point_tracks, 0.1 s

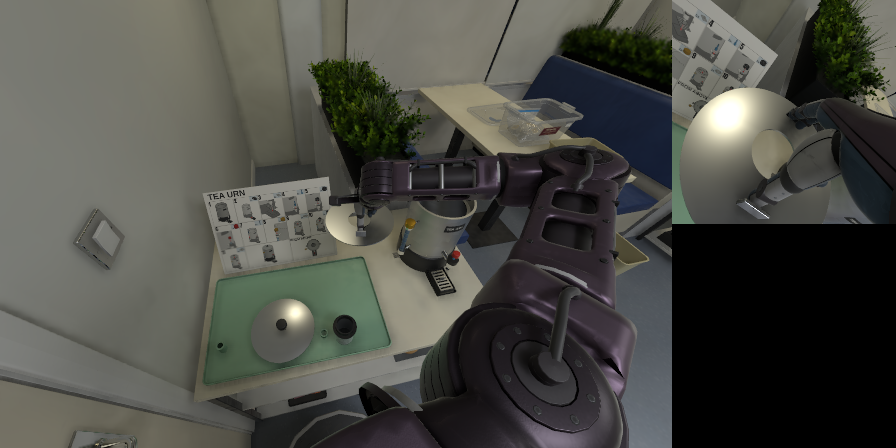R 61 -14 628, 0 71 70, -1 -70 71, 81, tips 16 1 106, 19 101 99, 3 101 104, -8 26 76, -15 28 69. Base. Head -37 48. Camera 810, 0 -67 -74
0: (363.3, 176.8, 0.543)
1: (361.1, 232.1, 0.592)
2: (357.8, 204.2, 0.663)
3: (0.016, 0.001, 0.106)
4: (0.019, 0.101, 0.099)
5: (0.003, 0.101, 0.104)
6: (-0.008, 0.026, 0.076)
7: (-0.015, 0.028, 0.069)
base: (0.000, 0.000, 0.000)
head: (-0.649, 0.831)

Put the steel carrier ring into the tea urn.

0: (362.8, 176.6, 0.542)
1: (360.7, 232.0, 0.591)
2: (357.4, 204.0, 0.663)
3: (0.018, -0.030, 0.093)
4: (0.018, 0.114, 0.089)
5: (0.003, 0.116, 0.095)
6: (-0.008, 0.026, 0.074)
base: (-0.009, -0.020, -0.001)
head: (-0.647, 0.831)
